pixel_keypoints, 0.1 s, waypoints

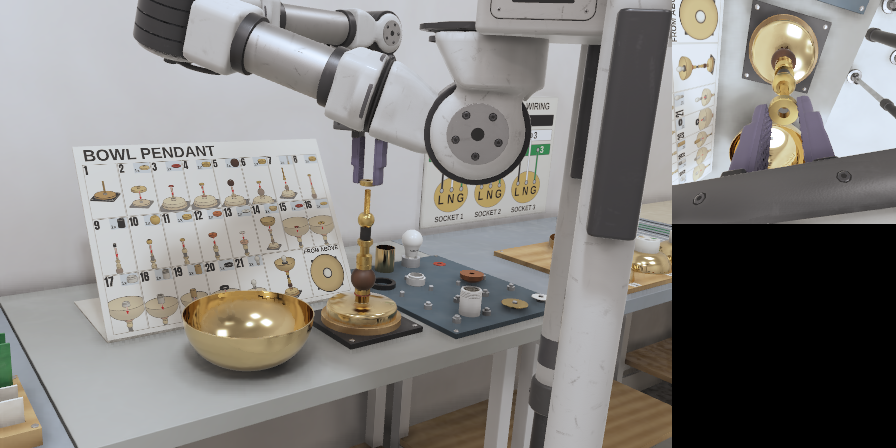R 52 -77 1088, -4 97 23, 88 14 -45, 24. Base. Camera 425, 4 -97 -23

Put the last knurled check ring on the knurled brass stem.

R535323501525434496536435506
